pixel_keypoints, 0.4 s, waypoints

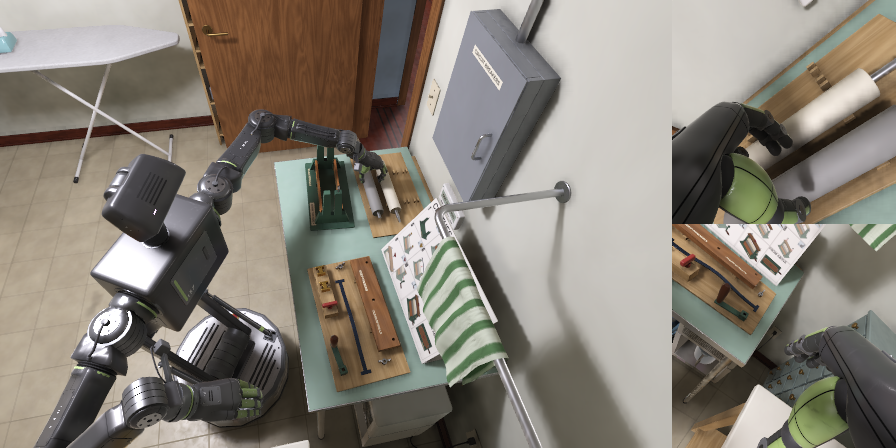R -232 385 848, -2 58 81, 96 -20 17, 96, tips 15 -12 123, 21 106 124, 4 106 125, -13 107 122, -28 104 102. L 138 -175 1517, -2 58 81, -98 14 -13, 51, tips 15 -13 124, 23 -79 125, 7 -80 125, -10 -41 66, -21 -40 59. Base. Camera 1212, 3 -58 -81

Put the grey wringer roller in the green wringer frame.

R381741500 L535412526t500500500r500500500l499500499 B500500500
